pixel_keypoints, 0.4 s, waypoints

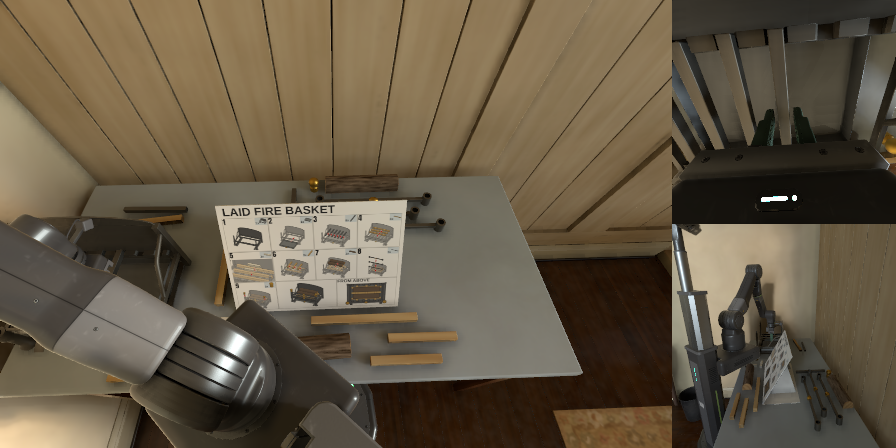R -566 151 768, 0 55 83, 100 -2 0, 26. Base. Camera 809, 0 -55 -83

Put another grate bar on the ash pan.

R180501306219548334241547334 B500500500
